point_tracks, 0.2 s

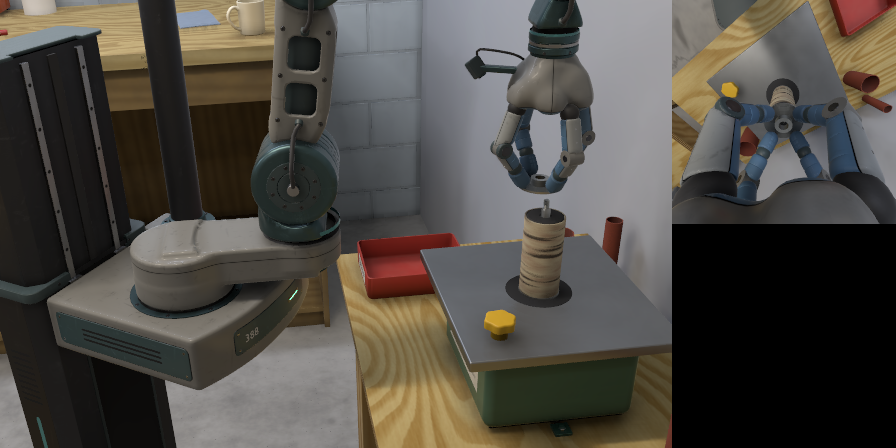R 273 -68 984, 5 89 44, 95 -18 27, 36, tips 0 -30 156, 29 0 156, 0 25 158, -26 0 158. Base. Camera 712, -4 -90 -44
0: (549.2, 82.8, 0.930)
1: (523.3, 175.2, 0.976)
2: (560.2, 168.2, 0.991)
3: (0.000, -0.030, 0.156)
4: (0.029, 0.000, 0.156)
5: (0.000, 0.025, 0.158)
6: (-0.026, 0.000, 0.158)
base: (0.000, 0.000, 0.000)

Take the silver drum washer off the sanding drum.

0: (523.2, 75.6, 0.953)
1: (502.2, 164.4, 1.003)
2: (531.1, 161.4, 1.009)
3: (0.000, -0.017, 0.150)
4: (0.005, 0.000, 0.144)
5: (0.000, -0.004, 0.142)
6: (0.001, 0.000, 0.143)
